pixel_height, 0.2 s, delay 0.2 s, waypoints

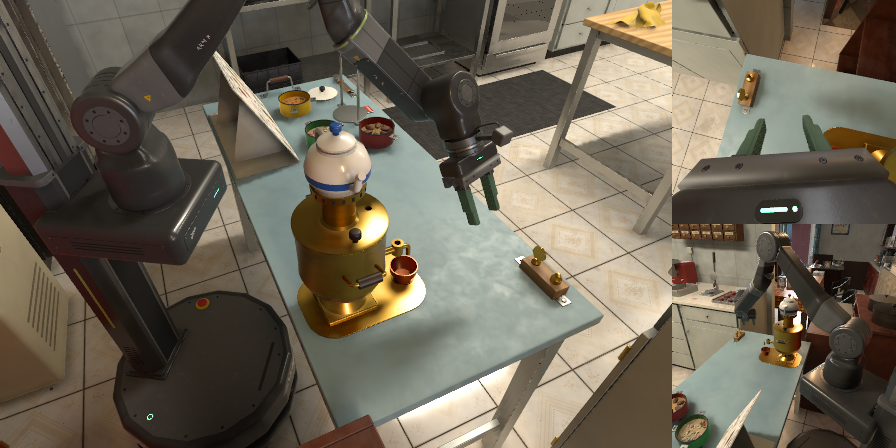R 259 542 612, 32 87 -38, -76 -1 -65, 52. Camera 722, -3 68 74, 100 4 0

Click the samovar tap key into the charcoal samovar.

R501217169502454501500
